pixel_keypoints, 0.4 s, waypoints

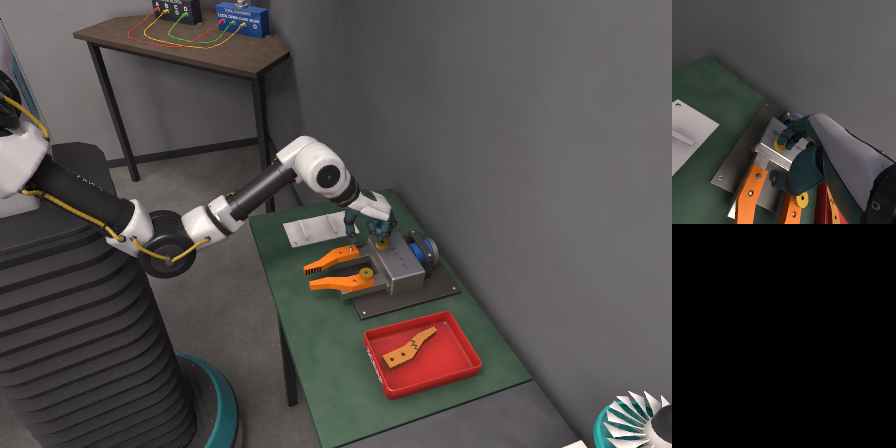R 65 23 978, -1 77 64, 95 -19 25, 40, tips 15 19 124, 24 74 125, 6 74 125, -10 41 66, -21 40 59. Base. Camera 751, 1 -76 -65

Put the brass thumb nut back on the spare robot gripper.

R545443501535524488547500515t500500500i500501500m500501500l500500500 B500500500
